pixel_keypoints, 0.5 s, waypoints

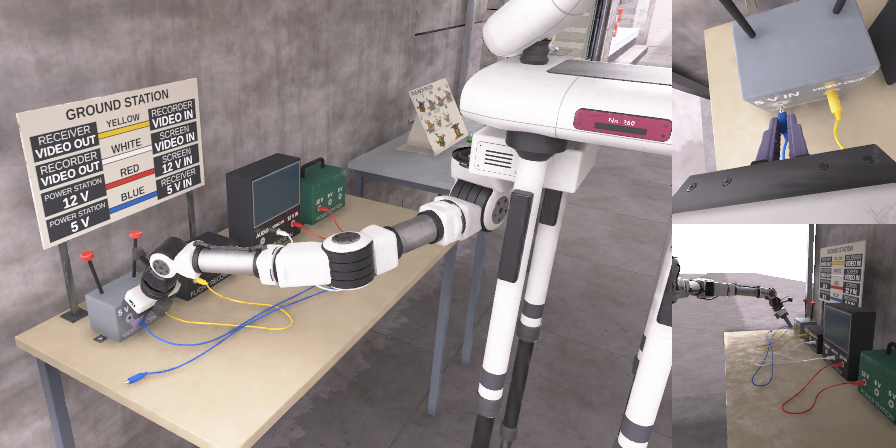R -434 209 1290, -48 64 60, 53 -34 78, 11. Base. Camera 785, 2 -91 -41

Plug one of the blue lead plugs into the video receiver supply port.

R313589508294639511301632504
